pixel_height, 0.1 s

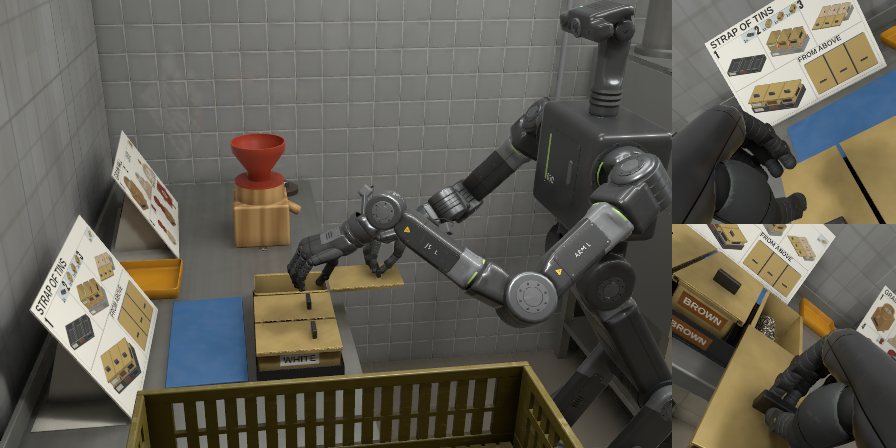R 105 782 1505, -32 95 -3, -94 -32 -9, 6, tips 15 36 124, 21 56 126, 4 58 125, -12 50 121, -27 52 109. L -48 677 1249, -21 96 17, 97 19 15, 22, tips 15 -28 125, 21 -65 125, 4 -65 125, -13 -66 121, -27 -68 109. Base. Camera 900, 0 41 91, 100 -1 0

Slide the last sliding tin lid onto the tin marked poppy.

R372268115500500501494t502514495i499489496m500496498l500500500 L310278224t500500500i500501500m500501500r500500500l500500500
